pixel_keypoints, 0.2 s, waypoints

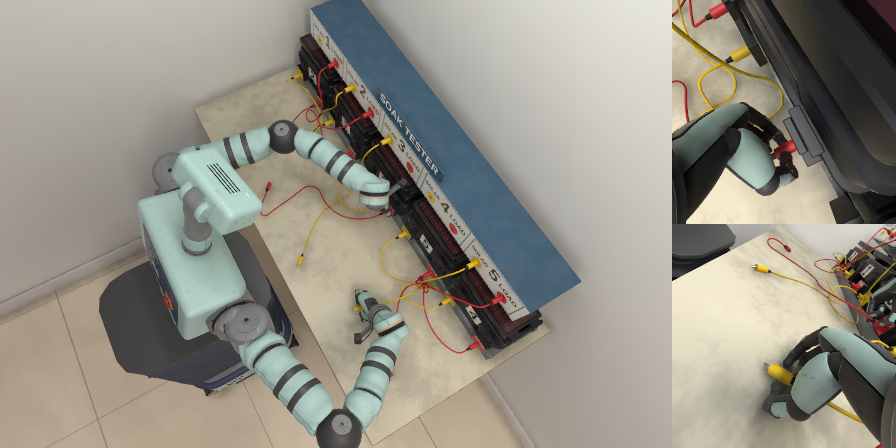R 67 243 1266, -19 41 89, -24 -90 36, 12, tips 14 22 90, 14 57 91, 6 37 62. L 153 -33 1327, 53 57 63, 50 40 -77, 0, tips 12 -31 89, 15 -49 92, 6 -38 53. Base. Camera 1265, 2 -38 -93

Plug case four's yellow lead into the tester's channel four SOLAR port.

R534608501525635500521614502t500500500i499500500m500500499 L531445502551482505549481499t506480485i506523482m500500500 B500500500
